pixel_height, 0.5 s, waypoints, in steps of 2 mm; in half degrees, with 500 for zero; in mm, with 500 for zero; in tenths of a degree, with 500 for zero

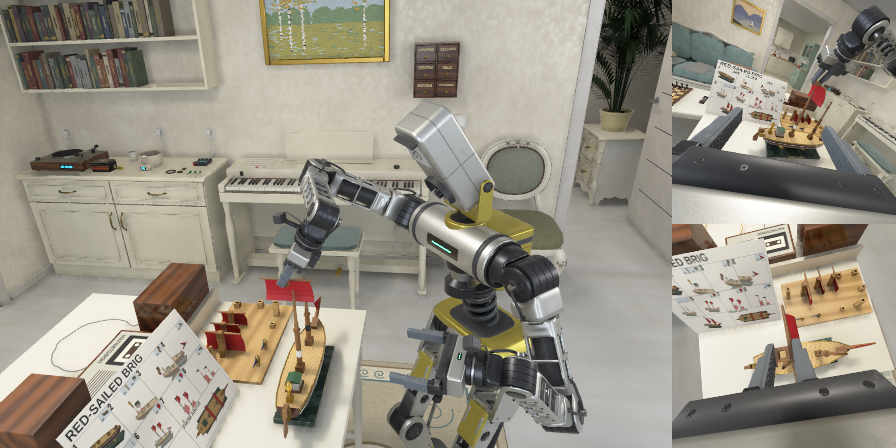R -153 589 981, -52 85 13, 16 -5 99, 23. L 110 622 728, -91 7 41, 40 -13 91, 110. Base. Camera 1725, -2 42 91, 100 4 0

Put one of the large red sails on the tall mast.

R290283562499500500477 L404354551500500500500 B500500500
